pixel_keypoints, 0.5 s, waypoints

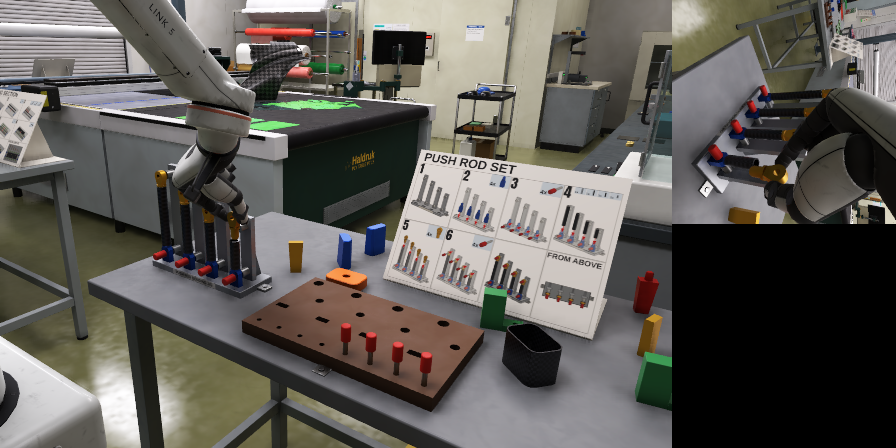R -195 -17 960, 34 57 75, -85 -16 50, 8, tips 22 45 176, 22 85 178, 10 63 90, -14 60 80, -31 59 72. Base. Camera 462, 2 -94 -33

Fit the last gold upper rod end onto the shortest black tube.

R360427547398487544390485540t501512496i502486496m500500500r500500500l501500500 B500500500
